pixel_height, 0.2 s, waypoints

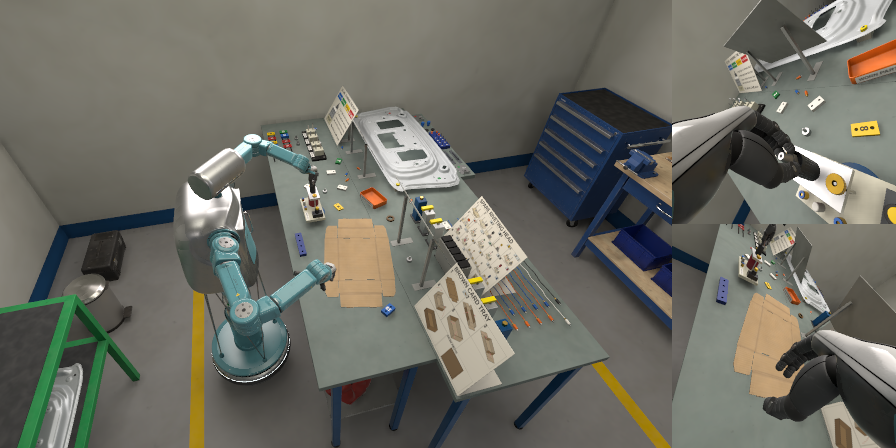R -35 1218 937, 0 100 0, 41 0 91, 40, tips 15 19 124, 24 74 125, 7 74 125. L -129 1269 1675, 0 100 0, -30 0 -96, 12, tips 17 -34 124, 24 -60 124, 6 -61 124. Base. Camera 1466, 0 69 73, 100 0 0

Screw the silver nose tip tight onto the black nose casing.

R326282247500500500501t500501500i500500500m500500500 L312181197500554500488t499487496i499503499m500505498 B500500500
